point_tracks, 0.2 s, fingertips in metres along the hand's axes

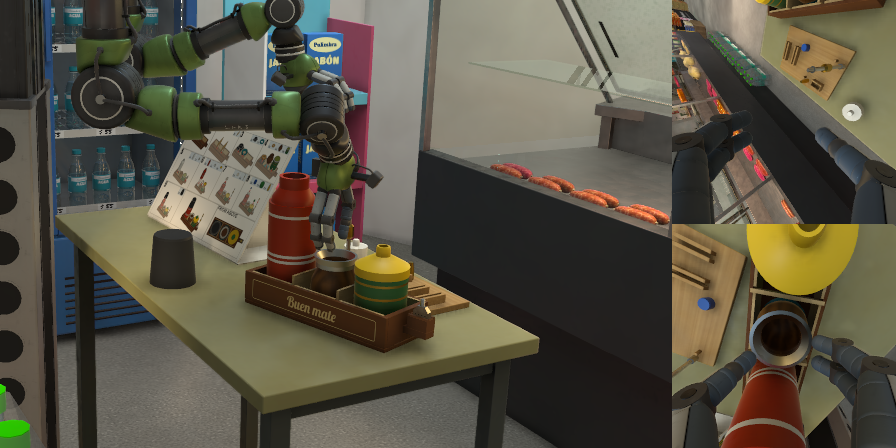R -3 21 1779, -5 96 28, -42 24 -87, 56, tips 0 -37 146, 12 36 147, -12 35 147. L -4 -210 2023, 60 78 -15, -55 54 64, 64, tips 0 41 145, 12 -40 147, -12 -40 147. Base. Camera 666, 5 -96 -28
0: (336.6, 167.6, 1.745)
1: (342.3, 229.7, 1.812)
2: (323.8, 240.5, 1.746)
3 thumb: (0.000, -0.037, 0.146)
4 index: (0.012, 0.036, 0.147)
5 middle: (-0.012, 0.035, 0.147)
10: (296.3, 70.3, 2.041)
11: (321.3, 129.4, 2.049)
12: (344.5, 103.6, 1.996)
13 thumb: (0.000, 0.041, 0.145)
14 index: (0.012, -0.040, 0.147)
15 middle: (-0.012, -0.040, 0.147)
base: (0.000, 0.000, 0.000)

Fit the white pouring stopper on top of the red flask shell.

0: (336.4, 167.6, 1.745)
1: (342.2, 229.7, 1.812)
2: (323.6, 240.5, 1.746)
10: (318.9, 86.3, 2.057)
11: (340.3, 145.7, 2.081)
12: (369.1, 122.9, 2.035)
